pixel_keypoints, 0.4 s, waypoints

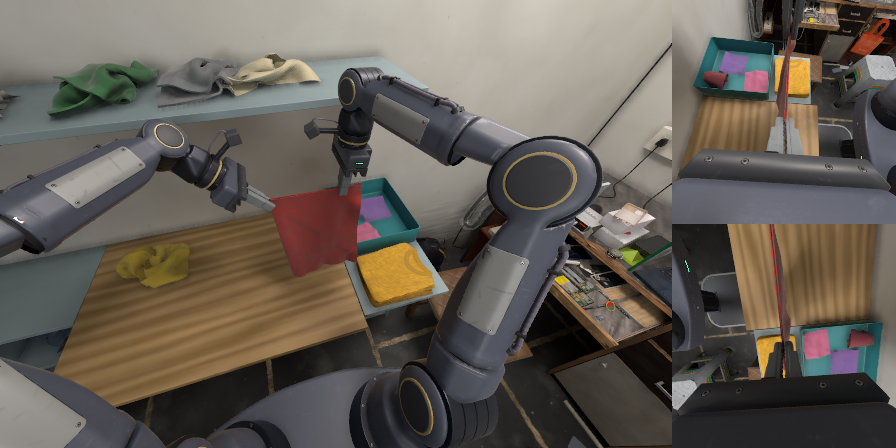R 16 -85 597, -14 70 70, -27 -71 65, 3. L -156 -46 566, 63 38 68, 28 70 -66, 2. Base. Camera 1571, 0 -68 -73

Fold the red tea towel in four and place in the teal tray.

R520377505512451500508440508 L382430498431474500430465500 B500501500
